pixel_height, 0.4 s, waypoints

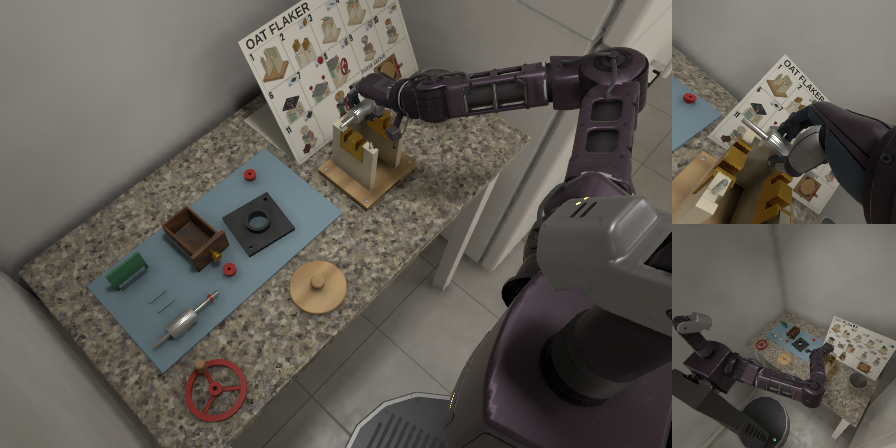R 52 813 728, -24 94 24, -67 -34 66, 24, tips 13 20 104, 20 57 105, 5 57 105, -8 36 47, -18 35 42. Base. Camera 1001, 0 87 50, 100 0 0

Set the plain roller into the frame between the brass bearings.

R362113176500498500485t502522493i498489497m499489496r500500500l500500500 B500500500
